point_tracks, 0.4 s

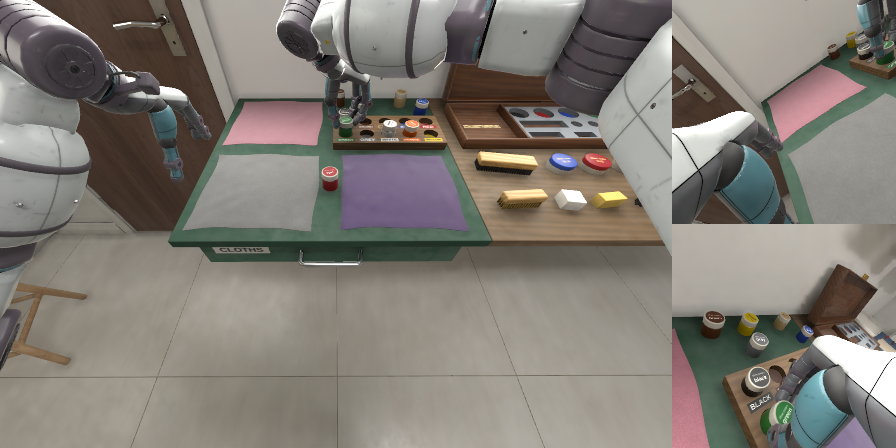R 30 -285 667, 0 62 78, 84 -43 34, 29, tips 22 26 153, 30 75 154, 6 75 155. L -312 -155 531, 0 62 79, -2 79 -62, 119, tips 21 13 152, 30 -130 154, 6 -130 154. Base. Camera 1218, 0 -62 -79
0: (347.9, 67.1, 0.573)
1: (338.6, 119.4, 0.659)
2: (353.5, 114.3, 0.676)
3: (0.022, 0.026, 0.153)
4: (0.030, 0.075, 0.154)
5: (0.006, 0.075, 0.155)
10: (157.1, 92.4, 0.436)
11: (175.3, 171.8, 0.488)
12: (200.2, 132.0, 0.573)
13: (0.021, 0.013, 0.152)
14: (0.030, -0.130, 0.154)
15: (0.006, -0.130, 0.154)
base: (0.000, 0.000, 0.000)

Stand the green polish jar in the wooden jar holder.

0: (347.7, 71.9, 0.581)
1: (340.9, 122.1, 0.670)
2: (351.0, 118.5, 0.681)
3: (0.022, 0.041, 0.150)
4: (0.030, 0.067, 0.152)
5: (0.006, 0.068, 0.152)
10: (157.1, 92.4, 0.436)
11: (175.4, 171.8, 0.488)
12: (200.2, 132.1, 0.573)
